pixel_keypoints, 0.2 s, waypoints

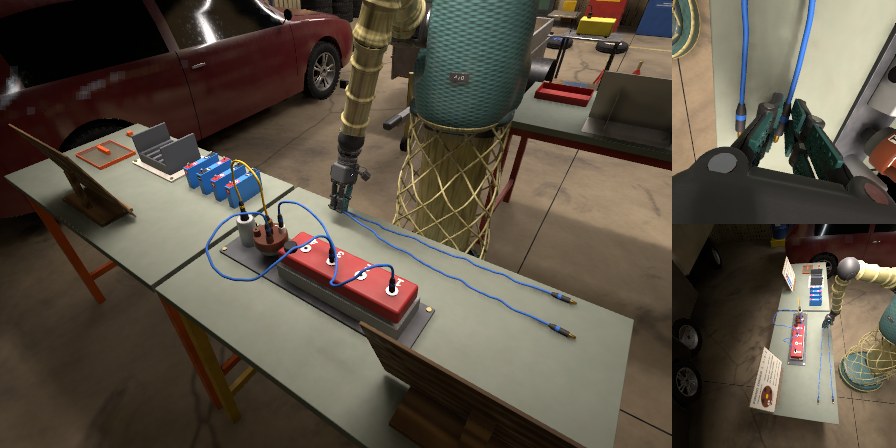R 11 -63 1276, -16 89 42, -63 23 -74, 14. Camera 815, -4 -78 -63

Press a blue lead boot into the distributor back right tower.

R504412493501463484497464492
